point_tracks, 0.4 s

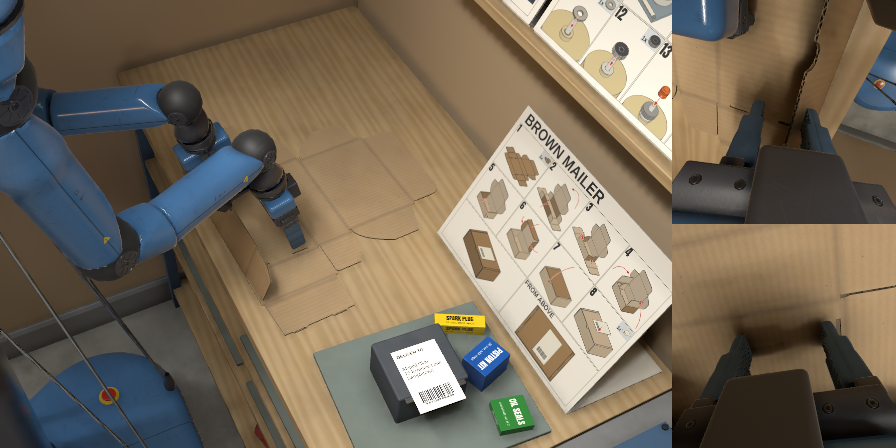R -92 4 1644, 20 56 81, 49 66 -57, 74. L -216 -79 1651, 20 55 81, -84 52 -14, 40. Base. Camera 1255, 1 -66 -75
0: (269.0, 187.2, 1.547)
1: (274.6, 208.6, 1.671)
2: (297.3, 241.7, 1.617)
10: (199.1, 141.0, 1.554)
11: (206.2, 189.4, 1.647)
12: (233.9, 173.0, 1.655)
base: (0.000, 0.000, 0.000)

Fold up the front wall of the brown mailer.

0: (269.6, 194.5, 1.558)
1: (274.1, 215.5, 1.682)
2: (297.1, 248.6, 1.629)
10: (194.6, 142.2, 1.551)
11: (202.1, 190.2, 1.645)
12: (229.7, 173.9, 1.653)
